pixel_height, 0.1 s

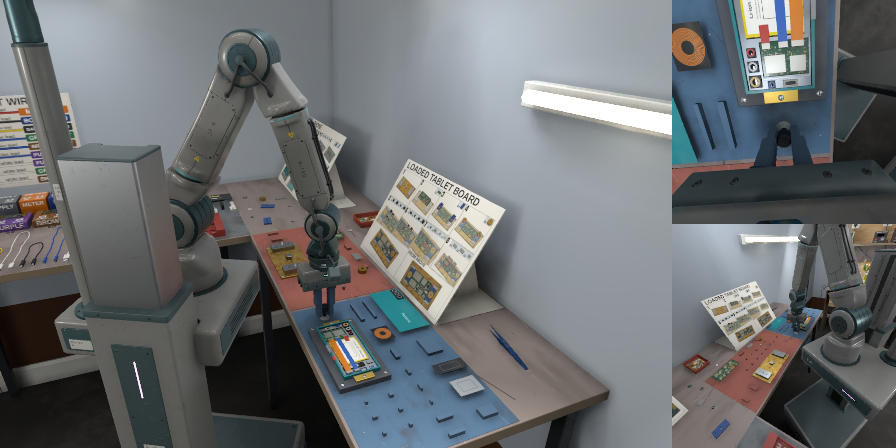R -29 613 878, 0 100 0, -93 0 -36, 17. Base. Camera 636, 0 41 91, 100 0 0

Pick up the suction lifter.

R327300048500500500483 B500500500
